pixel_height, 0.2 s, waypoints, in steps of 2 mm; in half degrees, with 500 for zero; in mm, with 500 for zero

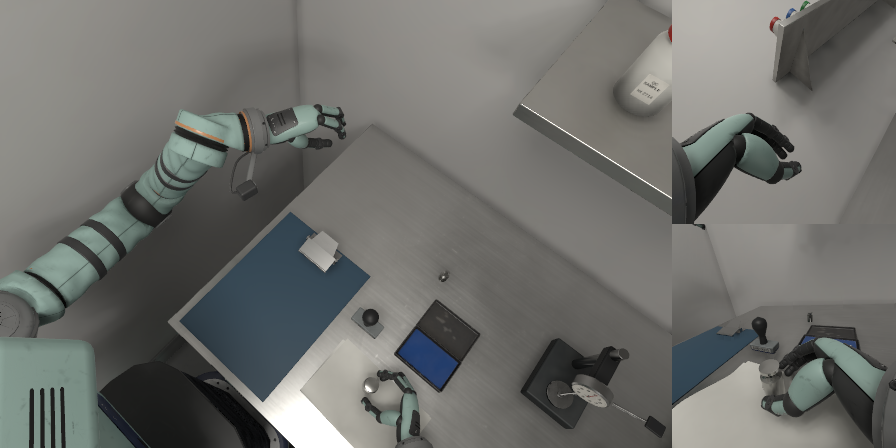R 111 840 56, -64 61 46, 59 0 81, 41, tips 12 13 104, 17 67 105, 3 65 105. L 21 563 409, 62 74 24, -69 67 -27, 14, tips 13 -26 105, 18 -52 105, 4 -52 105. Camera 1767, 4 91 42, 100 -5 0

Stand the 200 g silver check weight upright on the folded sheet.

R374388463500500500505t500497500i500502500m500503500 L332136602500500500500t500500500i500500500m500500500
